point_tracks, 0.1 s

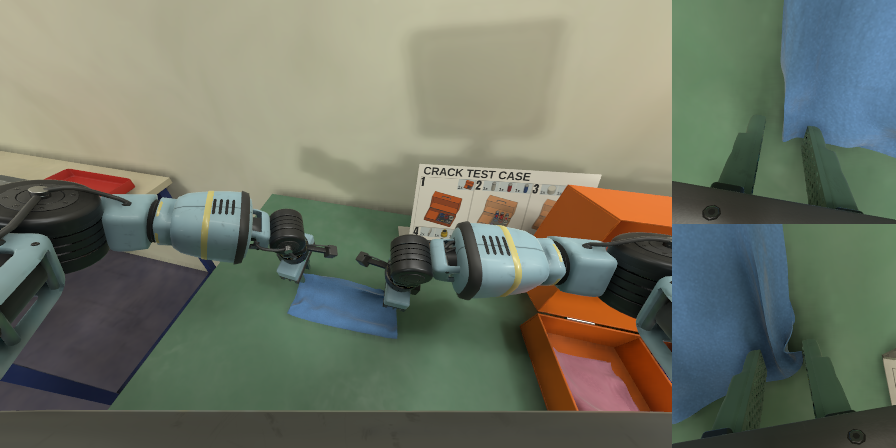R 138 179 571, 3 55 83, 24 -81 53, 30. L -89 133 617, 4 57 82, -30 79 -53, 30. Base. Head 0 44. Camera 549, 0 -72 -70
0: (398.9, 276.5, 0.471)
1: (388.0, 302.9, 0.557)
2: (390.2, 283.9, 0.584)
10: (294.4, 251.3, 0.519)
11: (299.3, 279.7, 0.604)
12: (306.1, 263.3, 0.631)
base: (0.000, 0.000, 0.000)
head: (0.001, 0.769)

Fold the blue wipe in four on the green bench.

0: (399.1, 272.3, 0.477)
1: (388.2, 299.0, 0.564)
2: (390.3, 280.4, 0.590)
10: (295.7, 248.1, 0.525)
11: (300.4, 276.7, 0.611)
12: (307.1, 260.6, 0.637)
head: (0.001, 0.770)
